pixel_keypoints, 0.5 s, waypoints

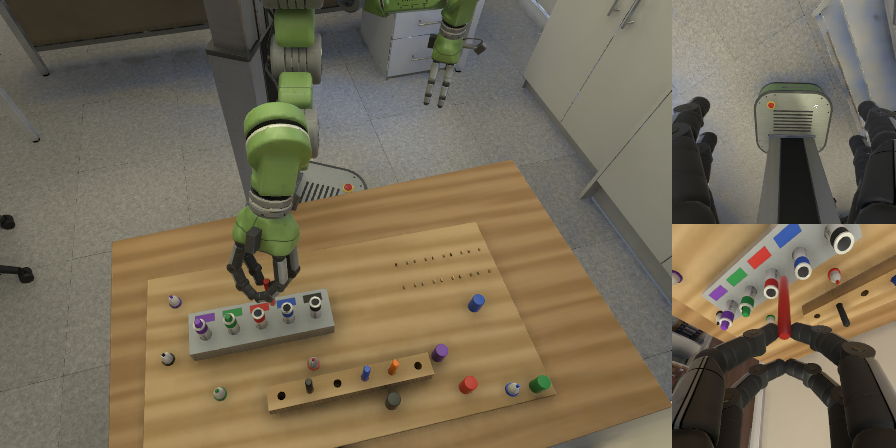R -119 101 676, -18 82 54, 93 33 -19, 7, tips 18 -11 146, 18 12 146, -18 6 144, -18 -5 144. L 276 -380 1154, -2 55 84, -26 81 -53, 126, tips 18 74 147, 18 -74 147, -18 -74 147, -18 74 147. Base. Camera 831, 2 -55 -84

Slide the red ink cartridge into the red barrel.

R414516494402604494413611496t500511495i500485493m500490495r500509496 L611230500596316500604265500 B500500500
